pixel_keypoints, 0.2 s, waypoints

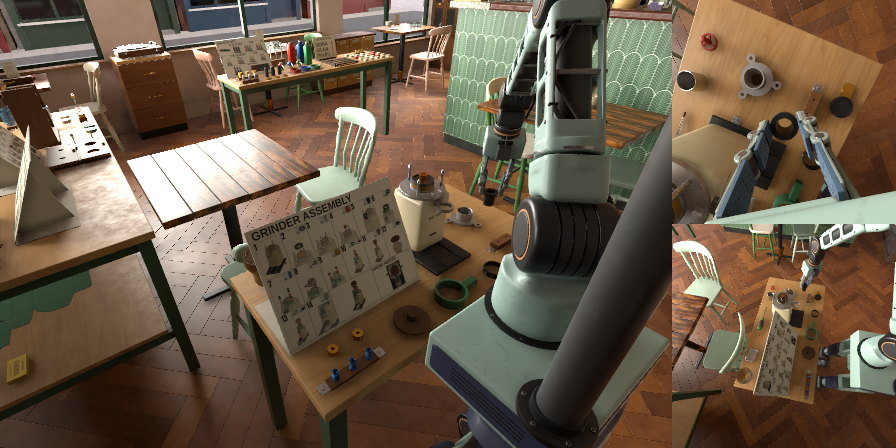R 452 -106 1088, 9 71 70, 95 14 -27, 38. Base. Camera 734, -3 -82 -57

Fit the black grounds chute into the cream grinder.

R654380469635434467654435476 B500500500
